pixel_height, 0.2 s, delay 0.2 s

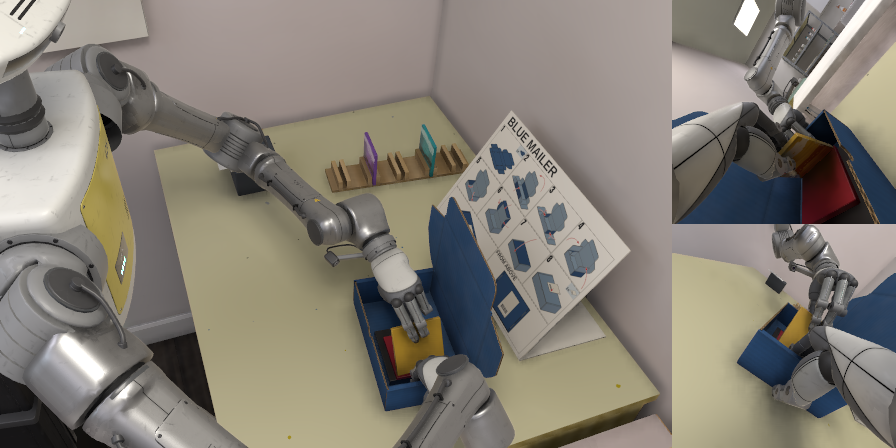R 164 1052 616, -6 97 23, -24 -24 94, 16, tips 16 35 134, 25 67 136, 6 67 135, -11 67 131. L 149 975 703, 44 81 -38, -21 50 84, 5, tips 16 -38 135, 25 -60 136, 7 -59 135, -11 -47 60. Base. Camera 1074, 0 71 71, 100 -1 0

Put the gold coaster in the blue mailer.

R423395022500500500501t500500500i500500500m500500500r500500500 L415329099500500500505t500503500i500496500m500496500r500500500 B500500500
